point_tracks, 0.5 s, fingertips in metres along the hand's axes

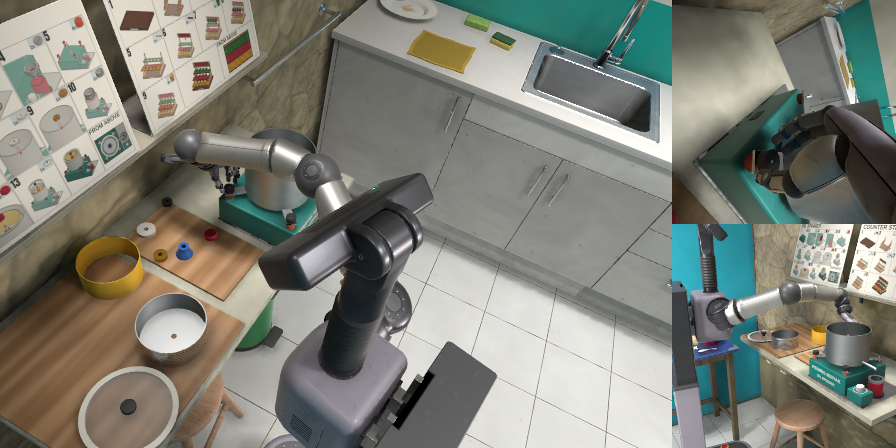R -274 -103 1243, 6 73 68, 37 -65 67, 30, tips 13 16 105, 20 59 106, 2 59 105, -9 36 47. Base. Camera 1020, 16 -66 -74
0: (215.0, 141.6, 1.162)
1: (220.5, 187.9, 1.227)
2: (230.8, 176.2, 1.260)
3 thumb: (0.013, 0.016, 0.105)
4 index: (0.020, 0.059, 0.106)
5 middle: (0.002, 0.059, 0.105)
6 ring: (-0.009, 0.036, 0.047)
base: (0.000, 0.000, 0.000)

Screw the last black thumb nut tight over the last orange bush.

0: (195.2, 140.0, 1.159)
1: (196.5, 186.6, 1.224)
2: (203.2, 171.0, 1.266)
3 thumb: (0.013, 0.012, 0.105)
4 index: (0.020, 0.066, 0.106)
5 middle: (0.005, 0.066, 0.105)
6 ring: (-0.009, 0.034, 0.055)
